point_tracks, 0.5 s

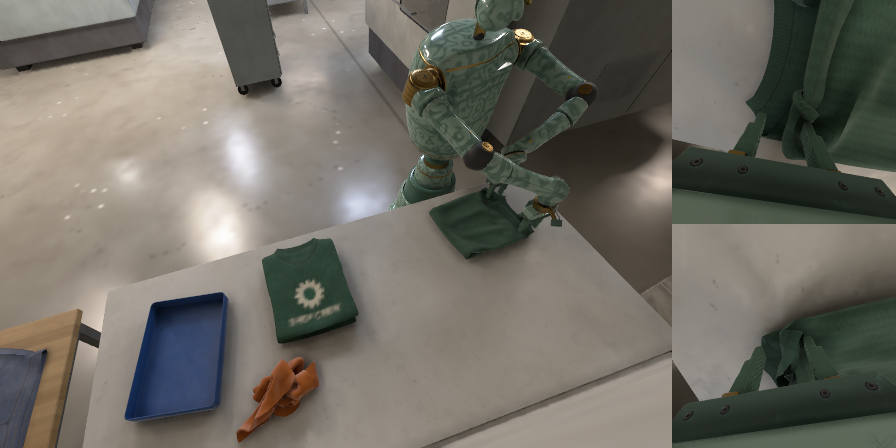R 739 11 1211, 8 60 80, -93 32 -15, 52. L 668 -128 1324, 7 61 79, -93 32 -17, 48. Base. Camera 1853, -7 -61 -79
0: (541.0, 205.8, 1.115)
1: (535.0, 222.8, 1.216)
2: (519.2, 228.9, 1.205)
10: (504.1, 171.4, 1.229)
11: (487.0, 195.0, 1.318)
12: (500.8, 190.1, 1.329)
base: (0.000, 0.000, 0.000)

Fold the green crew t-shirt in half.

0: (546.5, 203.4, 1.121)
1: (540.2, 220.6, 1.222)
2: (524.5, 226.7, 1.211)
10: (509.6, 169.7, 1.234)
11: (491.8, 193.4, 1.323)
12: (506.2, 188.3, 1.335)
